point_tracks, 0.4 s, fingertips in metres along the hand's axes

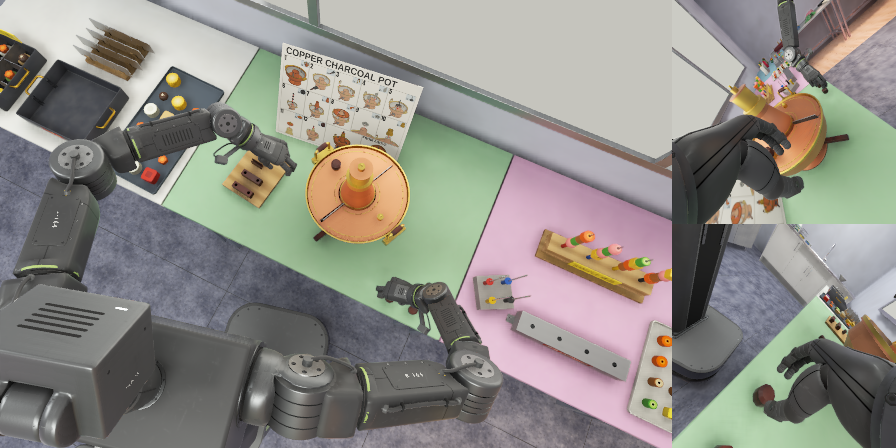R 160 212 1157, 0 26 97, -94 -34 9, 38, tips 13 14 105, 20 65 105, 6 64 105, -9 34 55, -18 33 50. L -148 -144 1039, 9 29 95, -95 -26 17, 37, tips 13 -15 104, 20 -64 105, 6 -65 105, -8 -33 55, -18 -33 50. Base. Camera 1228, 0 -26 -96
0: (396.2, 292.3, 1.042)
1: (399.6, 299.8, 1.155)
2: (380.7, 292.7, 1.160)
3 thumb: (0.013, 0.014, 0.105)
4 index: (0.020, 0.065, 0.105)
5 middle: (0.006, 0.064, 0.105)
6 ring: (-0.009, 0.034, 0.055)
7 little: (-0.018, 0.033, 0.050)
10: (266.6, 145.8, 0.924)
11: (268.1, 164.9, 1.044)
12: (288.5, 170.1, 1.034)
13 thumb: (0.013, -0.015, 0.104)
14 index: (0.020, -0.064, 0.105)
15 middle: (0.006, -0.065, 0.105)
16 ring: (-0.008, -0.033, 0.055)
17 little: (-0.018, -0.033, 0.050)
base: (0.000, 0.000, 0.000)

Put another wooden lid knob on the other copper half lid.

0: (395.2, 292.7, 1.065)
1: (398.6, 300.0, 1.178)
2: (380.0, 293.0, 1.183)
6 ring: (-0.009, 0.034, 0.056)
10: (266.6, 145.8, 0.924)
11: (268.1, 164.9, 1.044)
12: (288.4, 170.1, 1.034)
13 thumb: (0.013, -0.014, 0.104)
